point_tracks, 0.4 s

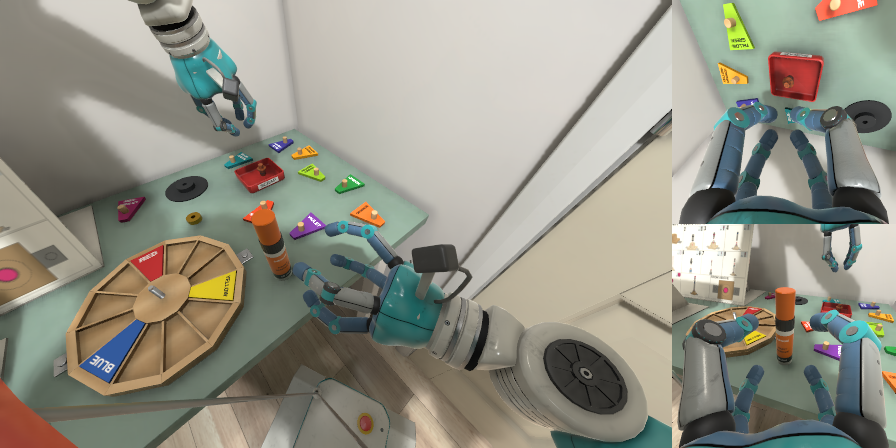R -14 49 262, -85 -33 41, 42 3 90, 68, tips 0 -41 123, 41 0 123, 0 41 123, -41 0 124. L -182 -186 408, 8 38 92, -5 93 -37, 23, tips 0 18 123, 18 0 123, 0 -18 124, -18 0 123. Base. Head 23 49. Camera 1109, 0 -66 -75
0: (427.6, 315.6, 0.213)
1: (302.0, 270.9, 0.222)
2: (338.4, 260.1, 0.302)
3: (0.000, -0.041, 0.123)
4: (0.041, 0.000, 0.123)
5: (0.000, 0.041, 0.123)
6: (-0.041, 0.000, 0.124)
10: (191.3, 48.9, 0.297)
11: (232.8, 130.0, 0.400)
12: (237.9, 112.3, 0.416)
13: (0.000, 0.018, 0.123)
14: (0.018, 0.000, 0.123)
15: (0.000, -0.018, 0.124)
16: (-0.018, 0.000, 0.123)
base: (0.000, 0.000, 0.000)
head: (0.400, 0.850)

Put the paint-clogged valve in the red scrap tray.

0: (432.9, 314.8, 0.209)
1: (304.4, 269.1, 0.218)
2: (340.6, 258.5, 0.297)
10: (188.6, 43.3, 0.292)
11: (231.4, 127.0, 0.395)
12: (236.6, 109.3, 0.411)
16: (-0.019, 0.000, 0.124)
